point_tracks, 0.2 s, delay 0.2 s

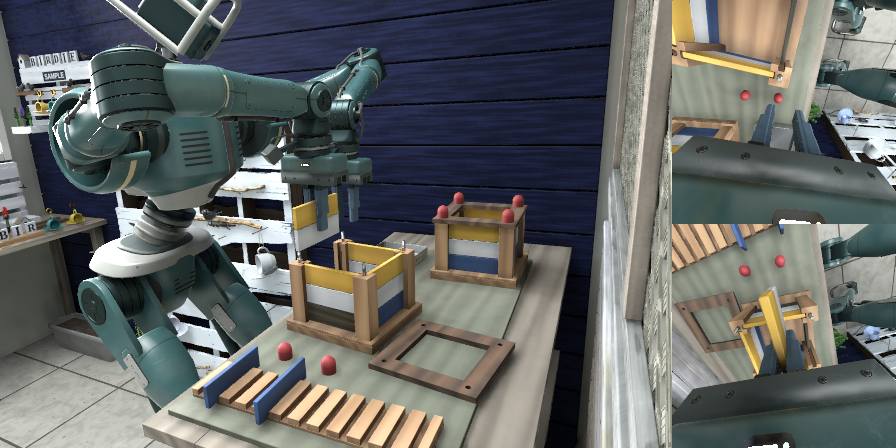R -32 -2 861, 6 96 27, -83 -10 55, 8. L 23 -20 1047, 7 96 28, -81 -11 58, 26. Base. Camera 451, -6 -96 -27
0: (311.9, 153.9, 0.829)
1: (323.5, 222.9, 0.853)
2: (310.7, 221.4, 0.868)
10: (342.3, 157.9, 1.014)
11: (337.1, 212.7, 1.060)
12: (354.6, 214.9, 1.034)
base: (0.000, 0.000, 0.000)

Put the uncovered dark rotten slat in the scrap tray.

0: (310.9, 190.6, 0.748)
1: (321.8, 265.2, 0.775)
2: (311.3, 263.6, 0.785)
10: (321.5, 169.7, 0.942)
11: (316.7, 227.9, 0.988)
12: (335.1, 230.7, 0.962)
